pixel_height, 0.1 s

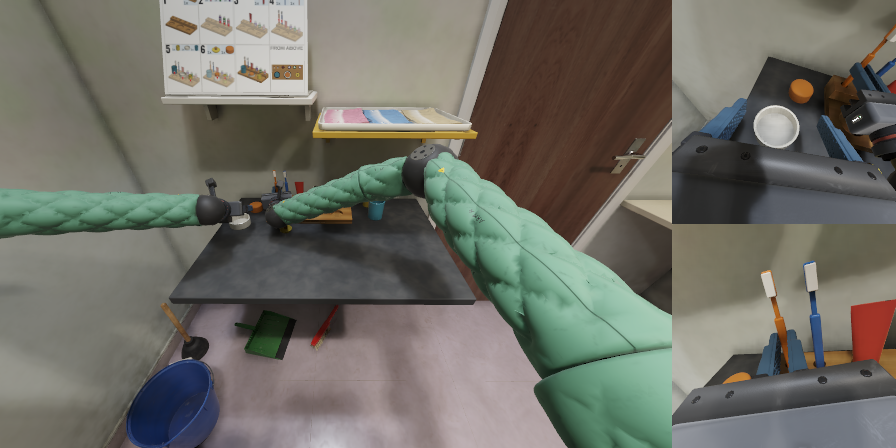R -246 422 852, -24 0 97, 97 0 24, 11. L -371 432 712, -8 50 86, 100 0 9, 99. Base. Head 0 34. Camera 514, 0 57 82, 100 0 0

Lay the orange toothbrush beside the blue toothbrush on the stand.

R276189089500500500489 L234208082 B500500500
